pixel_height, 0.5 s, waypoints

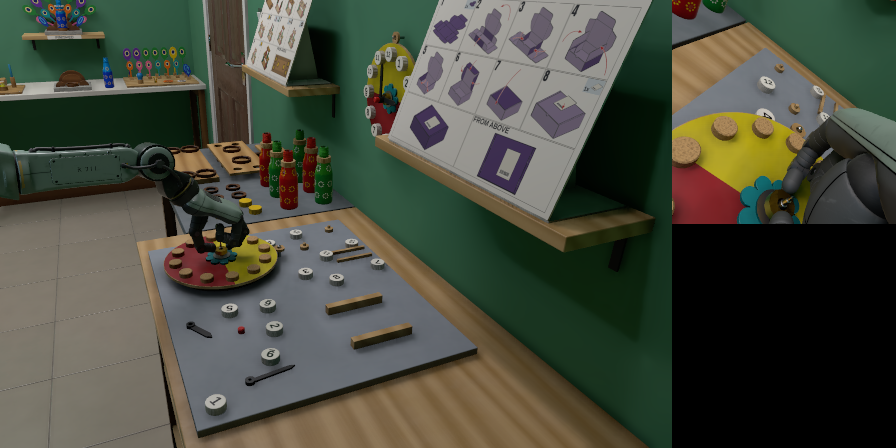R -244 554 1056, 0 100 1, 92 0 39, 10, tips 22 35 128, 24 75 131, 8 54 76, -13 51 68. Base. Camera 610, 1 42 91, 100 -2 0

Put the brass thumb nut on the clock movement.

R220251056499556500490t499505497i501492496m500500501r500500500
